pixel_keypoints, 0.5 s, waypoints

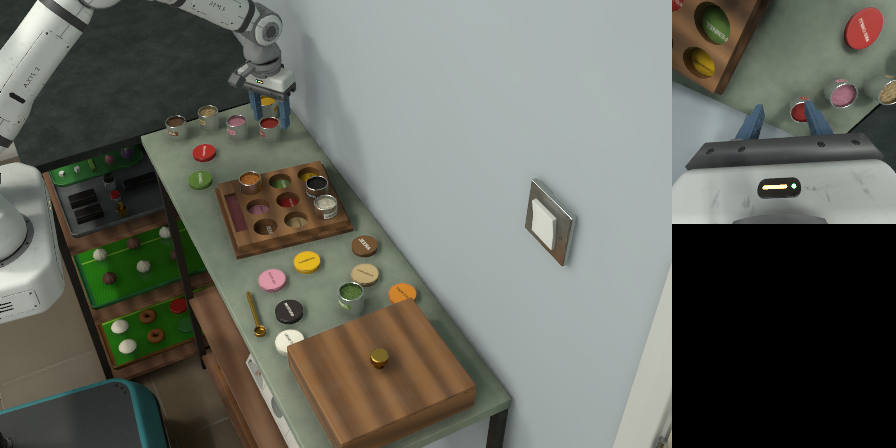R -136 -224 1856, 6 73 68, -86 -31 40, 58. Base. Camera 1186, -4 -73 -68

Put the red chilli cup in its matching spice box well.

R422262520444340520413326519
